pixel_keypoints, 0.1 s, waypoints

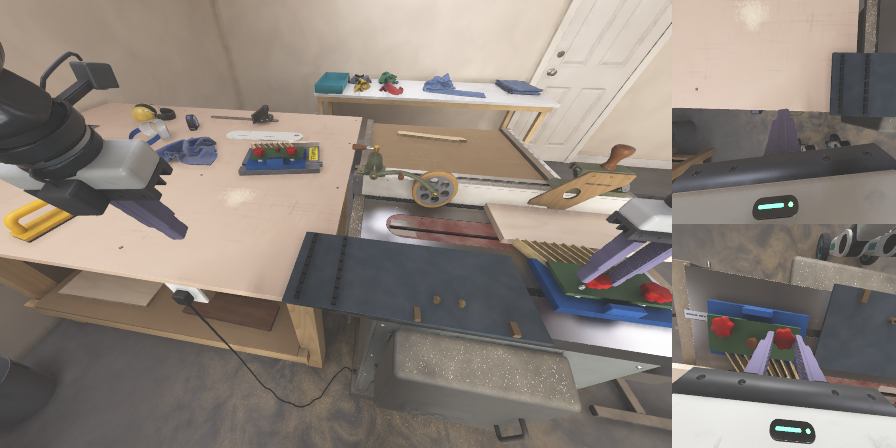R 509 101 432, 0 72 69, -99 -11 11, 38. L -260 10 365, 0 47 88, 100 -1 0, 0. Base. Head 0 44. Camera 1374, 0 -72 -69

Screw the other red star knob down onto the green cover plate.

R817517518762580519751578510 L276439500349507500332508500 B500500500 E505499
